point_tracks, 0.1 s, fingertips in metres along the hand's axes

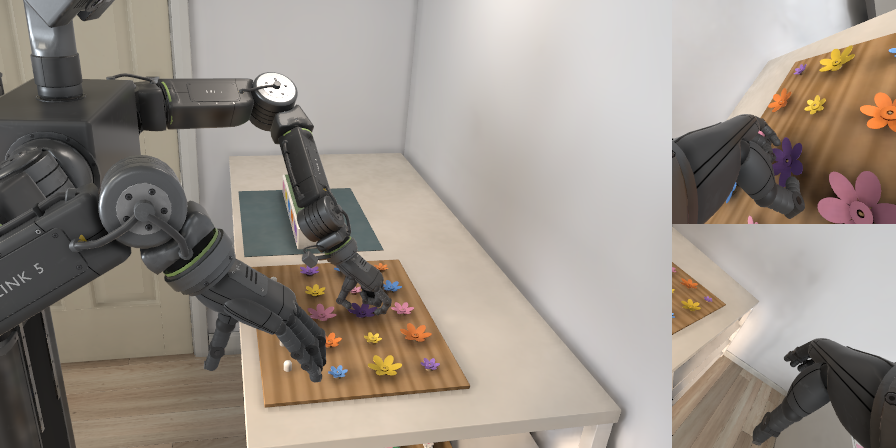R -72 134 593, -4 90 42, 100 0 9, 81, tips 13 -10 103, 18 89 104, 3 90 105, -11 90 102, -24 88 86. L 52 171 1167, -5 90 43, -95 -17 26, 29, tips 13 -10 91, 13 -68 91, 5 -36 63, -8 -34 56, -18 -33 50. Base. Camera 661, 4 -91 -42
0: (261.0, 251.2, 0.542)
1: (210.2, 360.2, 0.588)
2: (313.2, 358.3, 0.598)
3 thumb: (0.013, -0.010, 0.103)
4 index: (0.018, 0.089, 0.104)
5 middle: (0.003, 0.090, 0.105)
6 ring: (-0.011, 0.090, 0.102)
7 little: (-0.024, 0.088, 0.086)
10: (365.9, 256.9, 1.115)
11: (349.5, 308.7, 1.173)
12: (374.0, 314.1, 1.160)
13 thumb: (0.013, -0.010, 0.091)
14 index: (0.013, -0.068, 0.091)
15 middle: (0.005, -0.036, 0.063)
16 ring: (-0.008, -0.034, 0.056)
17 little: (-0.018, -0.033, 0.050)
base: (0.000, 0.000, 0.000)

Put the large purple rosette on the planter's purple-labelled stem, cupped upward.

0: (260.8, 251.2, 0.542)
1: (210.1, 360.2, 0.588)
2: (313.2, 358.3, 0.598)
10: (365.8, 256.9, 1.115)
11: (349.9, 308.9, 1.173)
12: (373.5, 314.0, 1.161)
13 thumb: (0.013, -0.013, 0.090)
14 index: (0.013, -0.066, 0.091)
15 middle: (0.006, -0.036, 0.062)
16 ring: (-0.009, -0.034, 0.056)
